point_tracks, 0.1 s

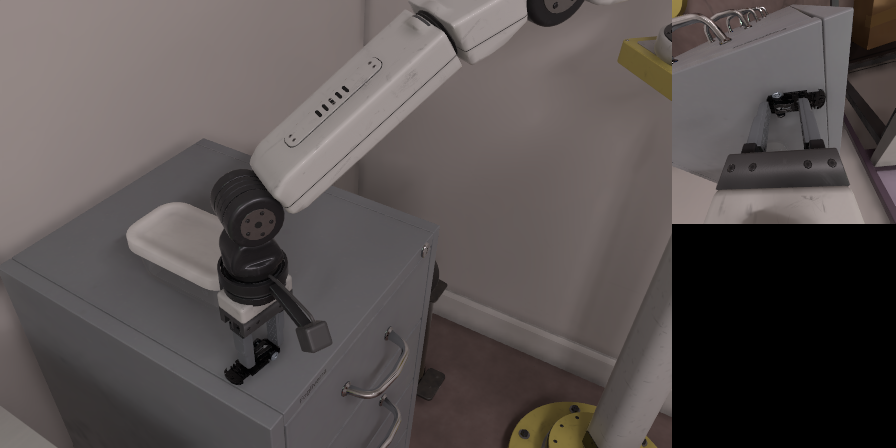R -83 134 695, -1 79 62, -67 46 -59, 33. Camera 1332, 1 -79 -61
0: (251.7, 262.7, 0.621)
1: (277.2, 330.3, 0.710)
2: (242.1, 357.5, 0.679)

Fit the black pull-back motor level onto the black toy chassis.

0: (251.3, 258.4, 0.617)
1: (277.0, 327.0, 0.707)
2: (241.6, 354.1, 0.676)
